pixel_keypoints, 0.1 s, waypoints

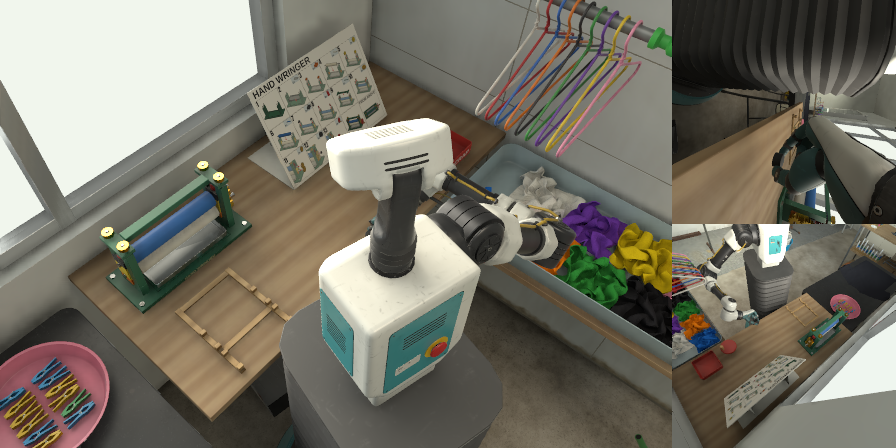R 89 25 1514, -73 30 62, -20 76 -61, 8, tips 15 31 124, 16 62 124, 7 44 64, -10 41 57, -21 40 52. Base. Camera 1255, 0 -62 -78

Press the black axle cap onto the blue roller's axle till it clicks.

R571492500534509499533519502t501511497i501491497m500501499r499501499l500501499 B500500500
